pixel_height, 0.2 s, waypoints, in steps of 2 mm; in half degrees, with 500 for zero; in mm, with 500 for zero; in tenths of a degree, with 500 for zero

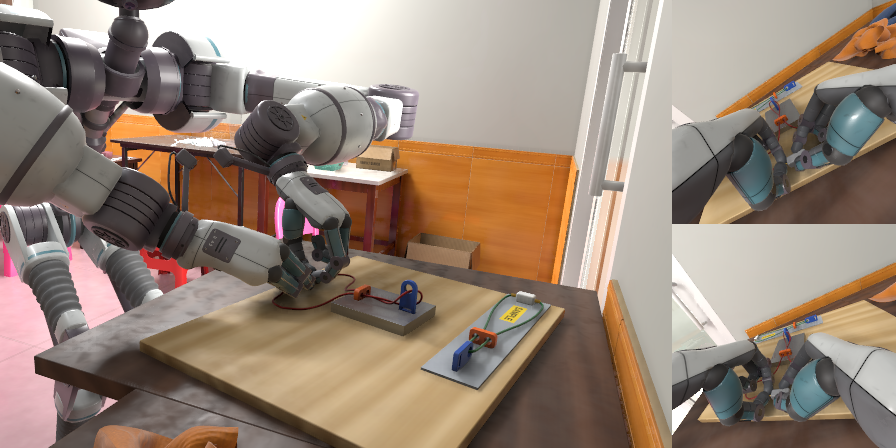R -40 268 743, 54 56 62, 76 0 -66, 0, tips 24 44 153, 24 72 155, 9 56 79. L -14 281 777, 4 99 -10, -83 9 55, 0, tips 23 -50 133, 27 -67 136, 9 -55 85. Base. Camera 1078, 1 24 97, 100 -6 0

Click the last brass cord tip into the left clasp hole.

R298280404499499500501t505539481i508462480m500500500 L315280398501501500500t503487493i503514492m500500498 B500500500
